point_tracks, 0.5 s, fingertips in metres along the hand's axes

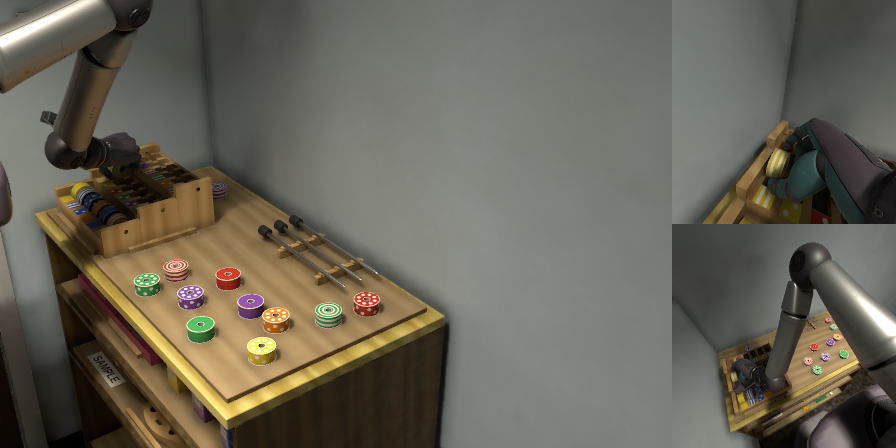R -475 -130 1718, -16 43 89, 70 -59 40, 28, tips 15 17 125, 15 76 125, 6 44 66, -10 42 58, -22 41 53. Base. Camera 784, 0 -89 -46
0: (113.2, 135.0, 1.611)
1: (109.4, 169.9, 1.708)
2: (127.3, 157.7, 1.727)
3 thumb: (0.015, 0.017, 0.125)
4 index: (0.015, 0.076, 0.125)
5 middle: (0.006, 0.044, 0.066)
6 ring: (-0.010, 0.042, 0.058)
7 little: (-0.022, 0.041, 0.053)
base: (0.000, 0.000, 0.000)

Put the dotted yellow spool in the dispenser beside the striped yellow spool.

0: (111.9, 126.1, 1.602)
1: (105.4, 163.6, 1.696)
2: (128.8, 147.7, 1.722)
3 thumb: (0.015, 0.007, 0.124)
4 index: (0.015, 0.086, 0.125)
5 middle: (0.006, 0.044, 0.072)
6 ring: (-0.010, 0.042, 0.062)
7 little: (-0.021, 0.039, 0.058)
